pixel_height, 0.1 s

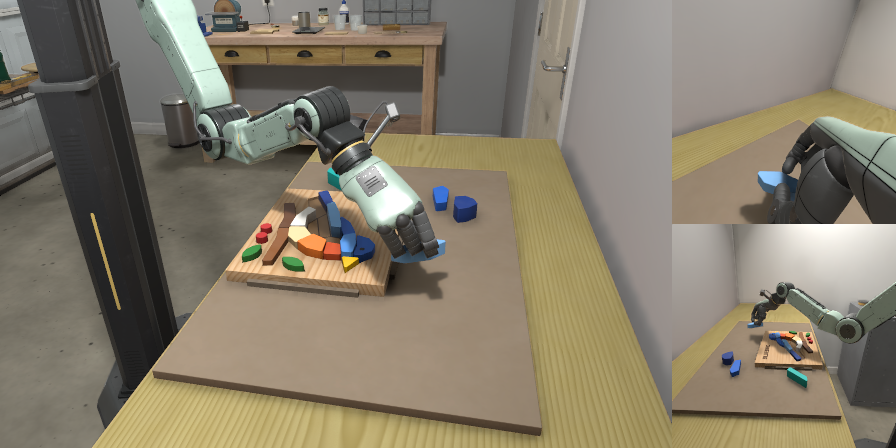R 120 421 702, 44 89 9, 26 -3 -96, 7, tips 22 36 129, 24 72 131, 8 53 76, -13 51 68. Base. Camera 509, -2 47 88, 100 4 0

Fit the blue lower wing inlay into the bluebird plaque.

R423248087500500500493t501505497i501494497m500500500r500500500 B500500500
